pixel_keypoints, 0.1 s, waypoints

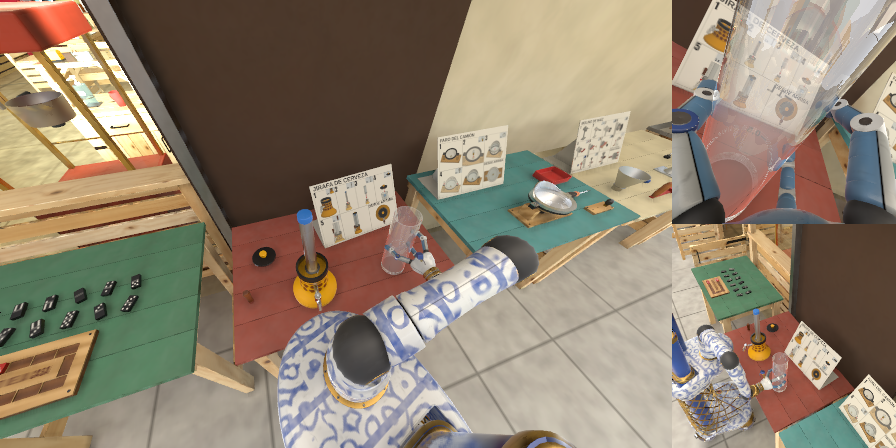R 274 67 886, -39 -68 62, 92 -28 27, 101, tips 0 -82 144, 37 28 147, -37 29 147. Base. Camera 873, 0 -67 -74

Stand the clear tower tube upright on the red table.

R587561505556532509578520504t500547504i486465490m517463489
